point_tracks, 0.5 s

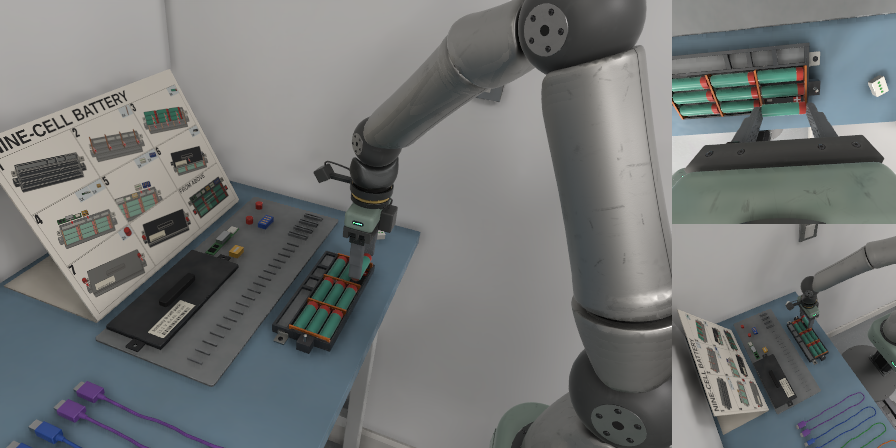R 46 62 889, -8 84 54, 36 -48 80, 64. Camera 1379, 8 -84 -54
0: (369.0, 199.0, 0.824)
1: (353.4, 271.6, 0.855)
2: (368.8, 246.0, 0.922)

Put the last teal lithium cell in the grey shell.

0: (367.9, 204.9, 0.830)
1: (353.3, 275.3, 0.865)
2: (367.0, 252.2, 0.925)
